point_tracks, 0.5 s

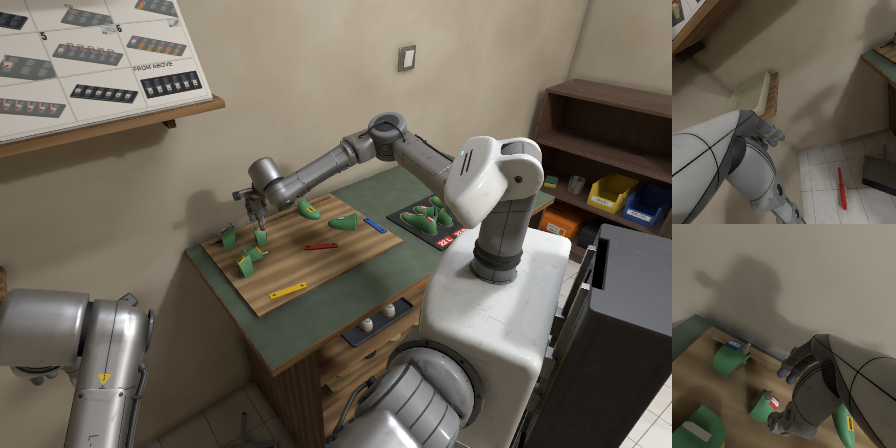R -244 -9 1228, 3 83 56, -46 -49 75, 48, tips 13 19 134, 26 82 135, 7 83 135, -11 44 71. L -382 238 582, 3 83 56, 84 28 -46, 104, tips 9 10 133, 25 -112 135, 7 -113 135, -11 -113 131. Base. Camera 761, -3 -83 -56
0: (251.4, 186.2, 1.161)
1: (260.3, 225.5, 1.203)
2: (253.6, 215.0, 1.253)
3: (0.013, 0.019, 0.134)
4: (0.026, 0.082, 0.135)
5: (0.007, 0.083, 0.135)
6: (-0.011, 0.044, 0.071)
10: (40.8, 328.7, 0.515)
11: (100.5, 404.6, 0.554)
12: (55.5, 365.2, 0.611)
13: (0.009, 0.010, 0.133)
14: (0.025, -0.112, 0.135)
15: (0.007, -0.113, 0.135)
16: (-0.011, -0.113, 0.131)
base: (0.000, 0.000, 0.000)

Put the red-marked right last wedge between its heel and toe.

0: (253.3, 198.2, 1.184)
1: (261.4, 235.3, 1.230)
2: (255.9, 226.6, 1.272)
3: (0.014, 0.026, 0.133)
4: (0.025, 0.080, 0.135)
5: (0.007, 0.078, 0.135)
6: (-0.011, 0.044, 0.070)
10: (40.9, 328.6, 0.515)
11: (100.6, 404.6, 0.554)
12: (55.6, 365.2, 0.611)
